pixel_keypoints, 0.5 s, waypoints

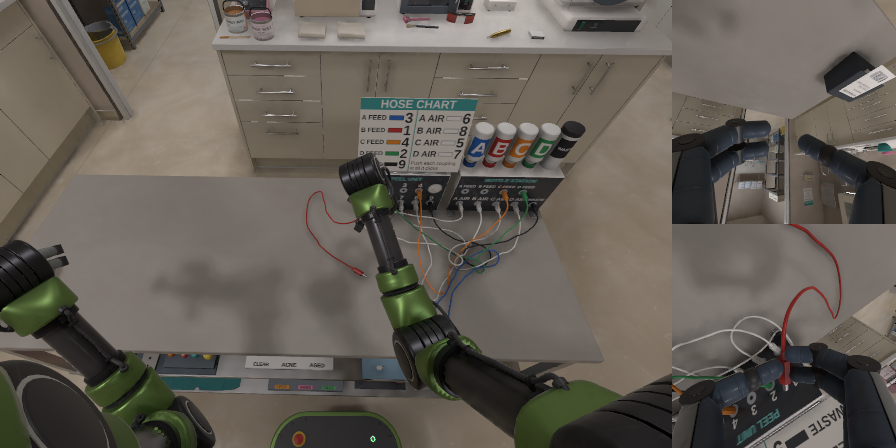R 82 -44 871, -13 7 99, -84 -53 -7, 3, tips 0 -9 126, 12 9 130, -12 11 131. L -583 73 630, -33 -8 94, -91 30 -29, 27, tips 0 22 129, 12 -21 131, -12 -22 131. Base. Head 0 54. Camera 1665, 0 -58 -81

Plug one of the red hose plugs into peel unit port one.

R541428545539468522533468525t500516489i500486491m500484490 L161576500185562499217548502t500500500i500500500m500500500 B500500500 E501500
